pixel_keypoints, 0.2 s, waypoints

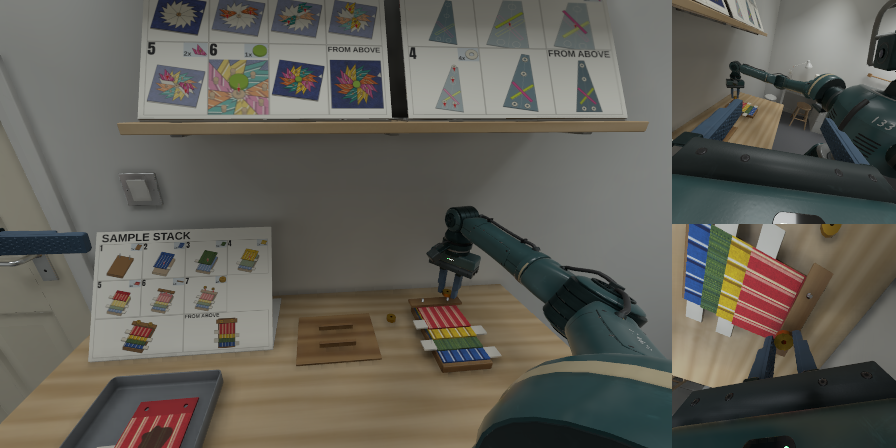R 304 181 711, 0 93 37, -69 -27 67, 25. L -256 41 211, 98 -1 20, 19 36 -91, 110. Base. Camera 535, 0 -92 -39

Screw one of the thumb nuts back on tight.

R619540510617603514604594506 L079586500 B500500500
